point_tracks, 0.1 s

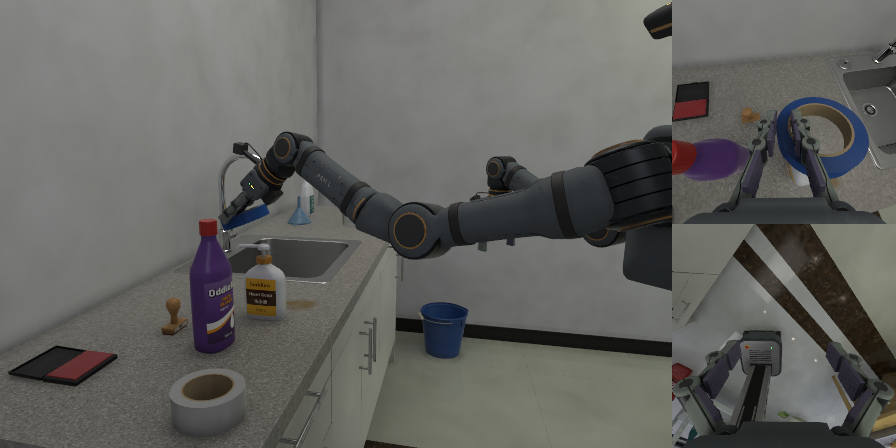R 460 69 1361, 1 98 20, 86 -11 50, 106. L -236 -22 1066, -67 56 50, 42 -27 87, 18. Camera 448, 0 -98 -20
0: (498.3, 205.8, 1.337)
1: (480.2, 250.3, 1.330)
2: (510.4, 244.3, 1.393)
10: (261.3, 181.3, 1.007)
11: (234.9, 211.2, 1.083)
12: (224.5, 215.6, 1.050)

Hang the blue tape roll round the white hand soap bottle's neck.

0: (498.4, 205.8, 1.337)
1: (480.2, 250.2, 1.330)
2: (510.5, 244.2, 1.393)
10: (253.6, 196.5, 1.008)
11: (228.9, 228.8, 1.079)
12: (223.9, 232.2, 1.062)
